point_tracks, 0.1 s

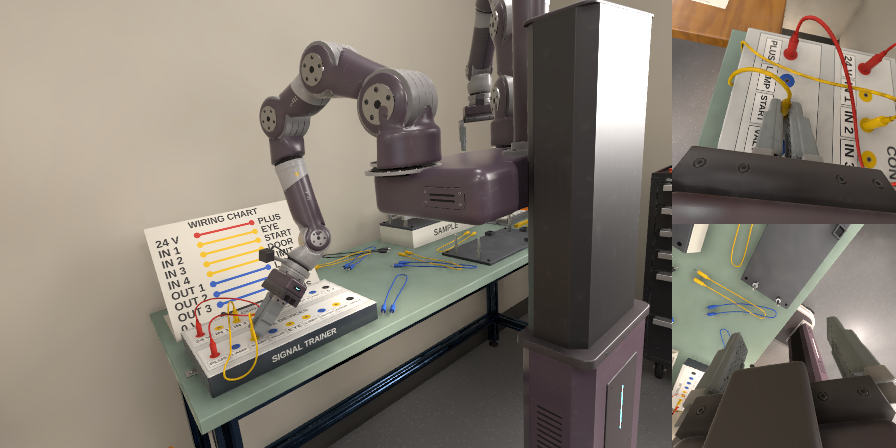R 456 -248 1125, 12 97 22, 98 -8 -19, 94. L -163 217 754, -51 82 -25, -57 -11 81, 10. Base. Camera 1240, -12 -97 -22
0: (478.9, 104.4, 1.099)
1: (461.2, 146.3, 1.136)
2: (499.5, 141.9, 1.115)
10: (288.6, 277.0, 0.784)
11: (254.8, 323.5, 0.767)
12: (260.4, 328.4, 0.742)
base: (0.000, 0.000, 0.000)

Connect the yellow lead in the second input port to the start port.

0: (475.7, 107.1, 1.109)
1: (465.6, 148.0, 1.143)
2: (489.8, 144.6, 1.133)
10: (288.8, 276.8, 0.784)
11: (253.6, 322.2, 0.772)
12: (262.1, 329.6, 0.735)
